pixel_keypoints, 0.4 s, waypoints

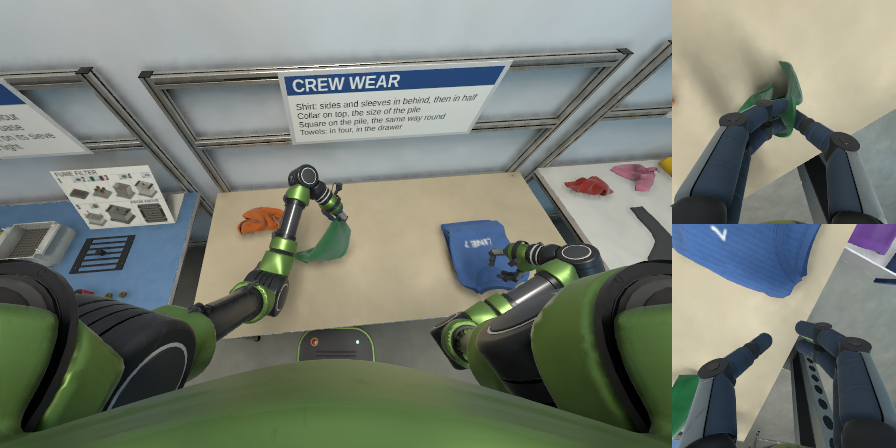R 552 152 765, 0 49 87, 53 74 -42, 26, tips 0 -22 146, 12 21 147, -12 21 146. L 3 -24 862, 20 39 90, 84 40 -36, 0, tips 0 10 144, 12 -3 146, -12 -2 145. Base. Head 0 60. Camera 1828, 0 -49 -87

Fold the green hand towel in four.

R685545500655559497664571503t500500500i500500500m500500500 L496469510504493508500490508t500469479i500524485m500523485 B500500500
